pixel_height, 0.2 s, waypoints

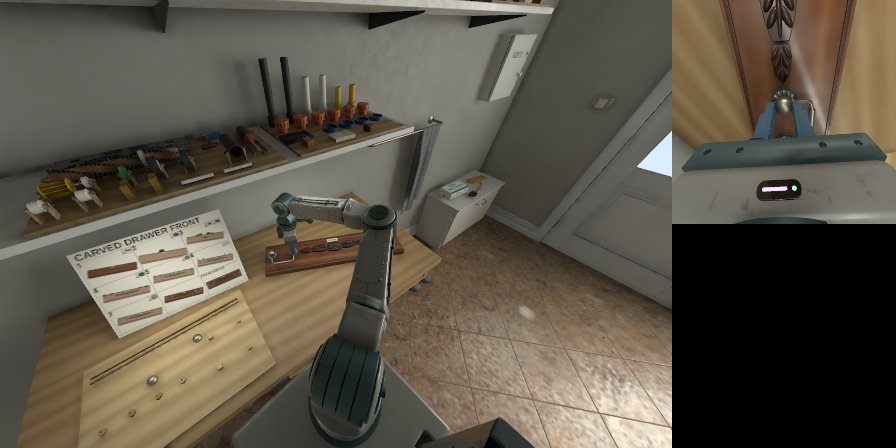R -186 705 642, 0 100 -1, 25 0 -97, 24. Base. Camera 768, 0 67 75, 100 0 0

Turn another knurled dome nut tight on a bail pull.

R291247061500501500510 B500500500
